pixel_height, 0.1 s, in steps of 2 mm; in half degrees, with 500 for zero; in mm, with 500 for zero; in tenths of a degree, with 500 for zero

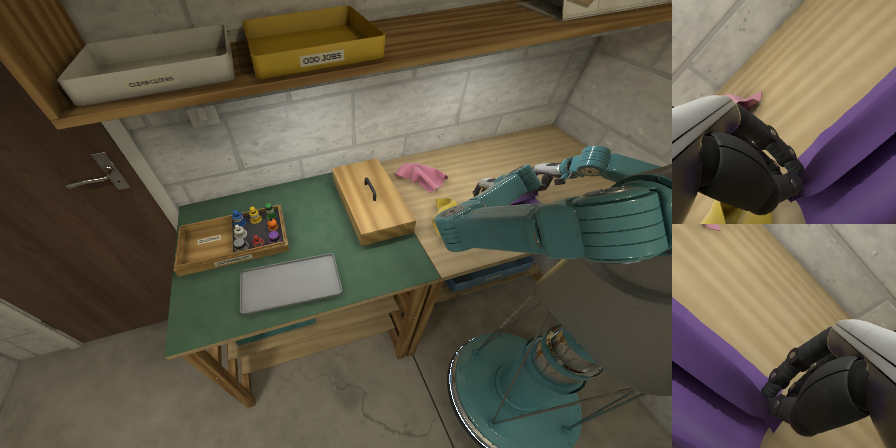R 663 764 808, 0 100 0, -27 0 96, 0, tips 14 46 122, 25 52 124, 3 54 124. L 467 765 749, 0 100 0, 27 0 -96, 0, tips 15 -43 123, 22 -54 125, 3 -51 123. Base. Camera 1609, -4 75 66, 100 6 0

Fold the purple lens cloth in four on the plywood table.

R536190425500500500500t505525487i495484492m501491496 L485204425500500500500t504472485i497520490m501507496 B500500500
